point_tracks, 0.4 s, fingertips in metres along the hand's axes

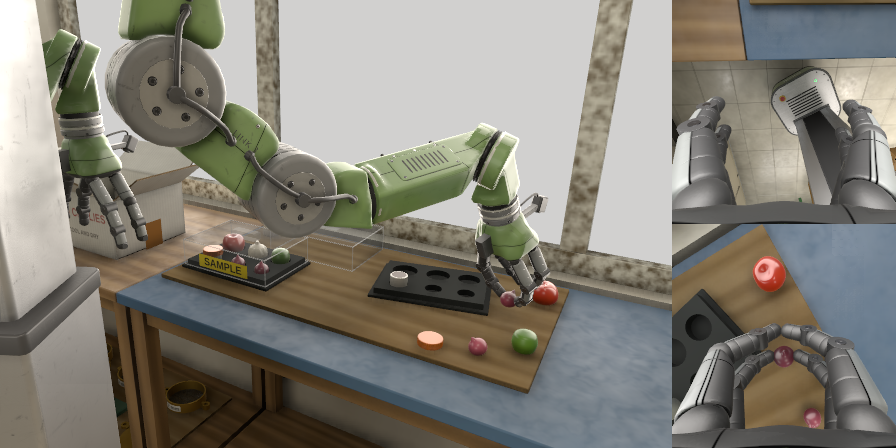R 297 106 886, 34 80 50, 51 29 -81, 0, tips 18 -10 143, 18 5 141, -18 18 146, -18 -19 146. L -373 8 860, 3 94 34, 84 16 -52, 126, tips 18 74 147, 18 -74 147, -18 -74 147, -18 74 147. Base. Camera 455, 2 -94 -33
0: (503.2, 229.5, 0.826)
1: (511.6, 285.2, 0.894)
2: (521.2, 289.9, 0.878)
3 thumb: (0.018, -0.010, 0.143)
4 index: (0.018, 0.005, 0.141)
5 middle: (-0.018, 0.018, 0.146)
6 ring: (-0.018, -0.019, 0.146)
10: (86.4, 153.4, 0.819)
11: (130.0, 235.6, 0.822)
12: (73.1, 220.5, 0.897)
13 thumb: (0.018, 0.074, 0.147)
14 index: (0.018, -0.074, 0.147)
15 middle: (-0.018, -0.074, 0.147)
16 ring: (-0.018, 0.074, 0.147)
base: (0.000, 0.000, 0.000)

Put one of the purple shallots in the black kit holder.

0: (454.7, 213.6, 0.874)
1: (462.3, 266.7, 0.947)
2: (471.6, 270.5, 0.932)
3 thumb: (0.018, -0.009, 0.143)
4 index: (0.018, 0.004, 0.141)
5 middle: (-0.018, 0.003, 0.141)
6 ring: (-0.018, -0.005, 0.141)
10: (85.8, 153.4, 0.819)
11: (129.6, 235.6, 0.822)
12: (72.8, 220.6, 0.897)
